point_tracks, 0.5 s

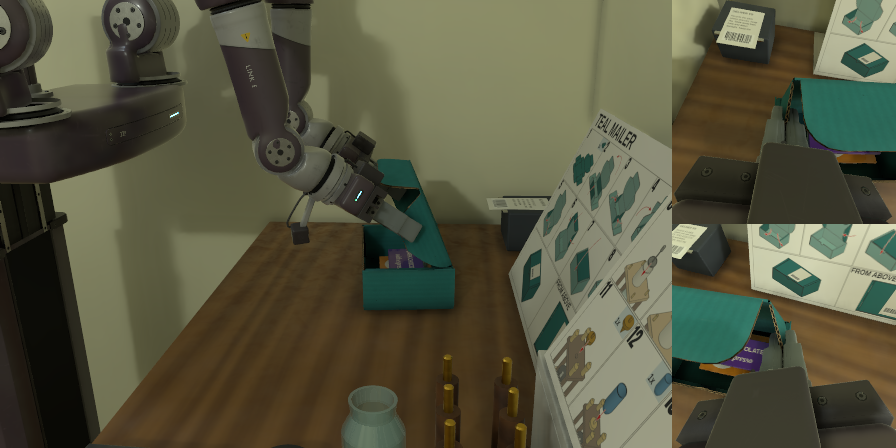R 104 7 899, 81 49 32, 27 17 -95, 6. L 110 -61 1102, 83 55 8, -15 36 -92, 6. Base. Camera 1225, -4 -95 -31
0: (339.7, 185.6, 0.861)
1: (403.7, 226.3, 0.911)
2: (410.6, 229.6, 0.887)
10: (340.8, 150.5, 1.092)
11: (396.7, 191.0, 1.090)
12: (397.6, 186.4, 1.114)
base: (0.000, 0.000, 0.000)

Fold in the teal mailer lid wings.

0: (328.1, 194.2, 0.846)
1: (401.6, 238.2, 0.868)
2: (402.0, 243.0, 0.849)
10: (341.4, 161.4, 1.031)
11: (402.4, 201.3, 1.032)
12: (402.1, 198.2, 1.051)
